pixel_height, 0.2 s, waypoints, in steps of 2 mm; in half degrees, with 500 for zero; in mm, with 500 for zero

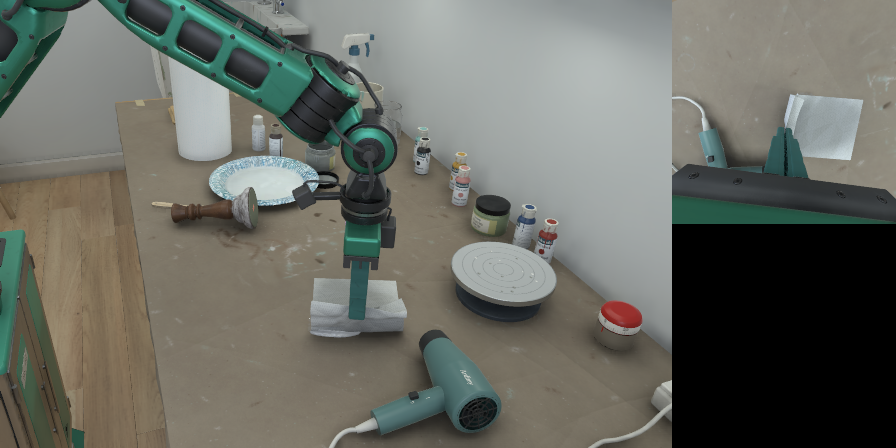R 53 569 698, 0 100 0, 7 0 100, 2. Camera 1400, 2 51 86, 100 -4 0

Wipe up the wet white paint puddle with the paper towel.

R356316410500500500498
